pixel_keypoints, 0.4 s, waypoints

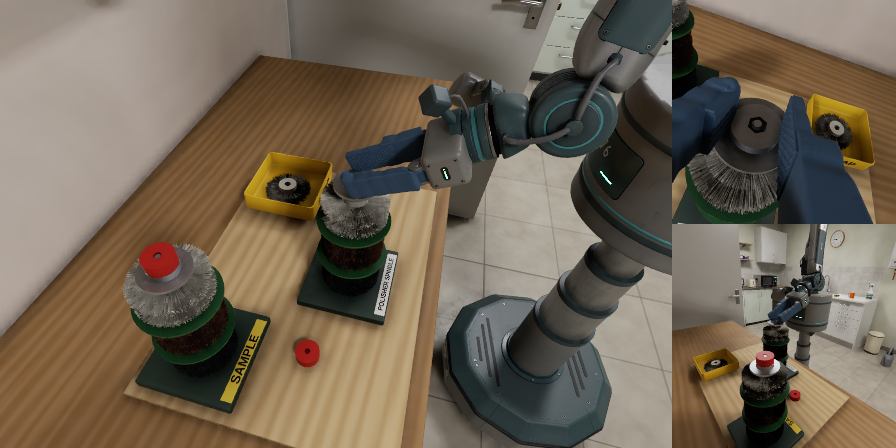R 29 -81 526, -86 14 50, 25 -73 64, 34. Camera 1443, 1 -67 -74

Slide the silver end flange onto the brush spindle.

R606392523516438526523406515
